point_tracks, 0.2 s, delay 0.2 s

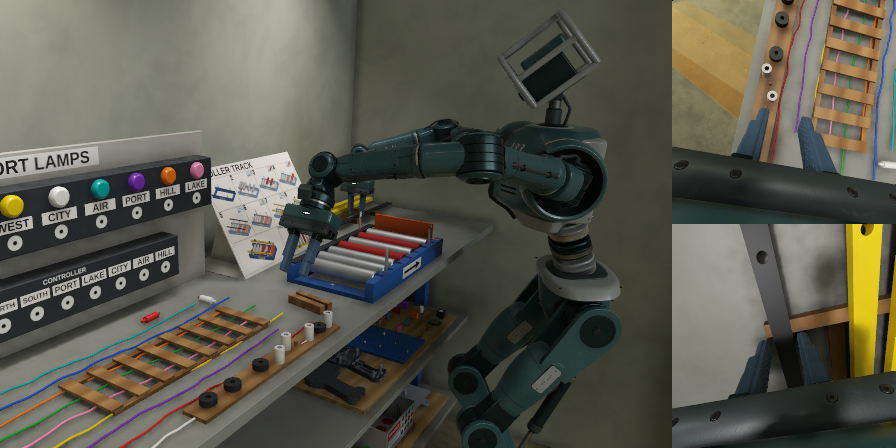R 70 -41 2066, -4 96 26, -86 -17 48, 31. L -80 85 1147, -30 93 -20, -86 -17 49, 34. Base. Camera 1365, 4 -96 -27
0: (356.9, 177.8, 2.035)
1: (361.5, 212.6, 2.054)
2: (348.7, 210.3, 2.078)
10: (313.0, 209.7, 1.171)
11: (282.6, 264.0, 1.160)
12: (305.6, 269.9, 1.134)
base: (0.000, 0.000, 0.000)

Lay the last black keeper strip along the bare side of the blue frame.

0: (358.3, 180.1, 2.047)
1: (362.9, 214.7, 2.066)
2: (350.2, 212.4, 2.091)
